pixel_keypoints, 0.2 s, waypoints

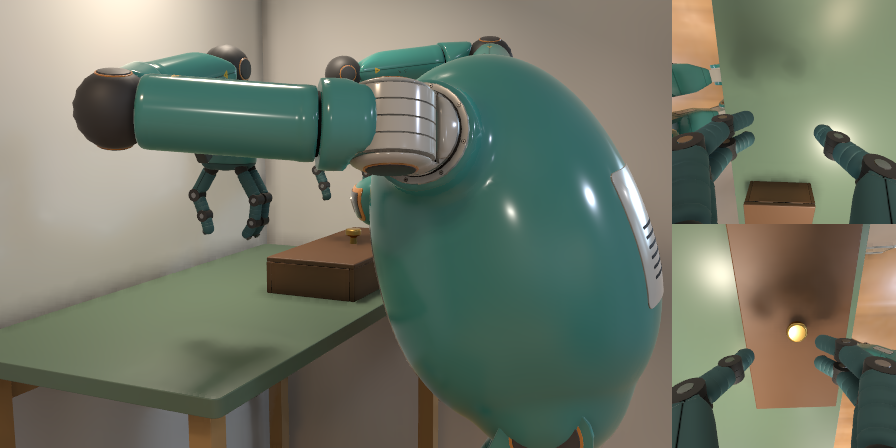R 17 -61 1720, 1 99 15, 90 6 -43, 60, tips 0 -39 145, 12 39 147, -12 39 146. L -161 3 1309, 1 99 15, -90 -6 43, 60, tips 0 39 145, 12 -38 146, -12 -38 146. Base. Camera 377, -1 -99 -16

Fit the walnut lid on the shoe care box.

R506361500490450500524451501i500500500m500500500 L392384500371499501417504499t500500500i500500500m500500500 B500500500
